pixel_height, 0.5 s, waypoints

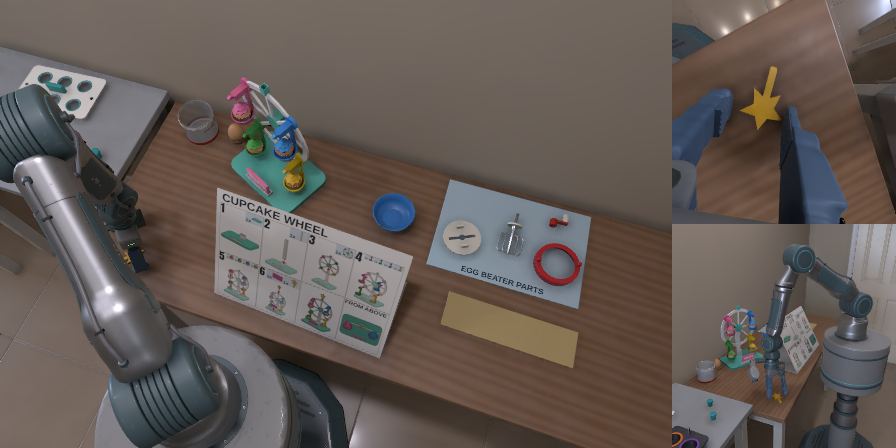R -545 1147 500, -22 97 -1, -44 -10 89, 62. Base. Camera 1161, -3 90 43, 100 3 0

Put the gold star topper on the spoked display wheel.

R131243015500500500475 B500500500
